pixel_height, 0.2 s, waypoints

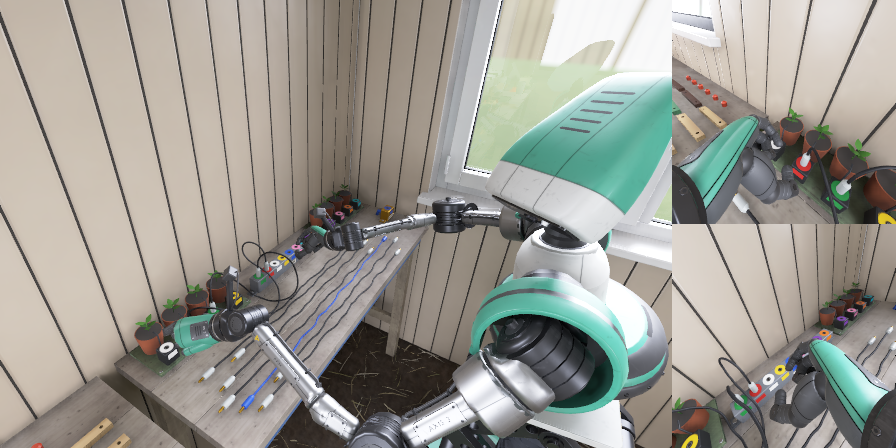R -101 608 890, -75 66 -1, -3 -2 100, 18, tips 17 24 107, 17 70 108, 6 43 74, -10 40 66, -21 39 59. L -317 644 607, -33 71 62, 91 7 40, 18, tips 17 -24 106, 17 -70 107, 6 -43 74, -10 -41 65, -21 -39 60. Base. Camera 734, 2 50 87, 100 -3 0

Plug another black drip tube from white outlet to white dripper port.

R306243140506490485499t500500500i500500500m500500499r500500500l501500500 L193329091484509500501t500500500i500500500m500500499r500500500l501500500
